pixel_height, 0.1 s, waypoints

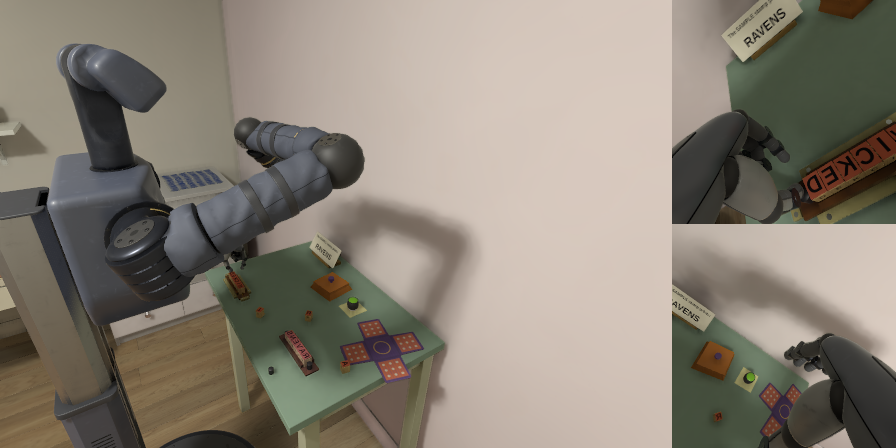R -116 378 910, 0 100 0, 84 0 54, 96, tips 15 -12 123, 21 106 124, 4 106 125, -13 107 122, -28 104 102. L -366 759 1150, 2 100 -4, -85 0 -53, 15, tips 16 -26 123, 15 -68 126, 6 -44 74, -10 -40 66, -21 -39 59. Base. Camera 795, 1 44 90, 100 -2 0

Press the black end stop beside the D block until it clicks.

R291199416500500500500 L235270023499499499501t499501501i499499500m500500500l499500499 B500500500
